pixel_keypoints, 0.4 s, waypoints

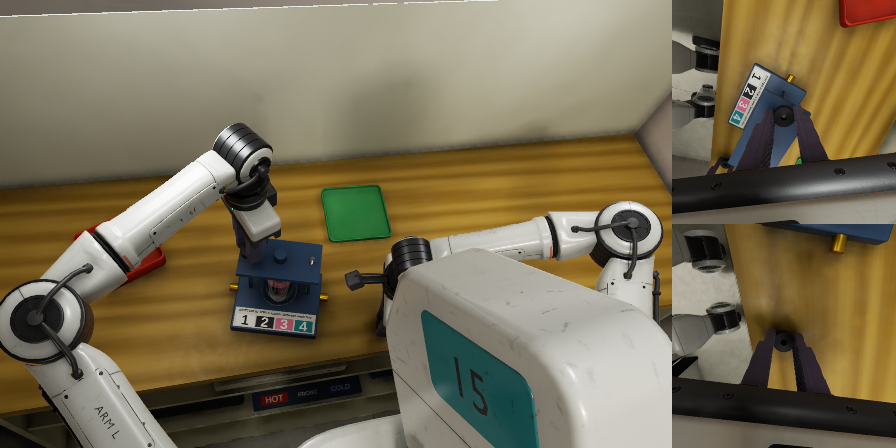R 92 193 1044, -10 53 84, 8 -84 53, 25. L -149 42 917, -11 52 85, -55 -74 39, 27. Camera 990, 11 -52 -85

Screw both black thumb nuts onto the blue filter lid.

R558608500546652506546639493 L410480501415530497410544505
